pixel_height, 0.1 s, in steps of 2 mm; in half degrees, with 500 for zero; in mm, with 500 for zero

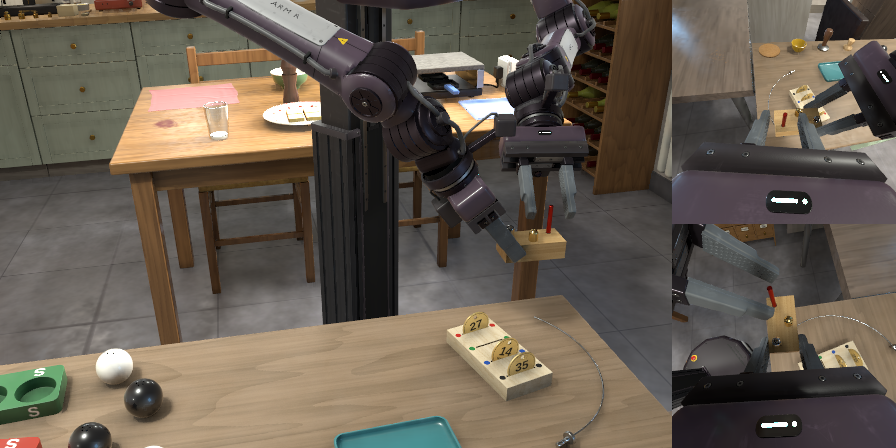R 214 410 780, 60 80 6, 10 0 -100, 40. L 272 372 803, -6 59 -81, -100 0 7, 40. Camera 1331, -2 43 90, 100 4 0

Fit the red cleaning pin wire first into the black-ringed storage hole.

R507241460500500500490 L547189488
